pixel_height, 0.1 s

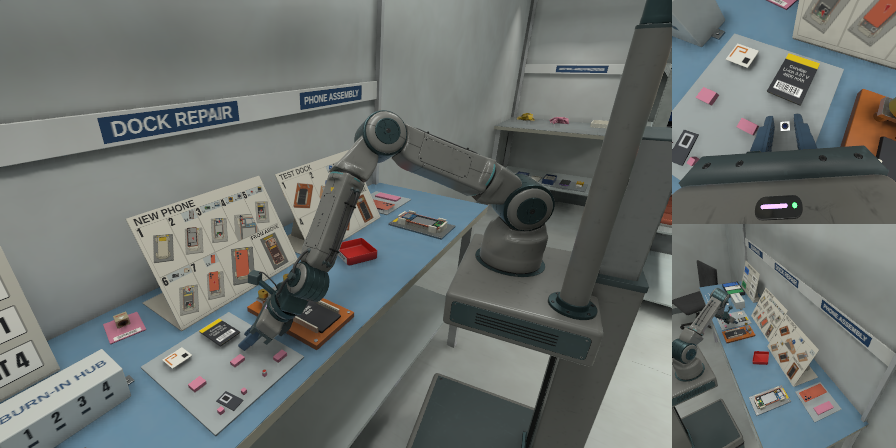R -212 591 668, -66 74 9, 14 0 99, 28. Camera 614, -1 42 91, 100 1 0

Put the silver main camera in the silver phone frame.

R247339021
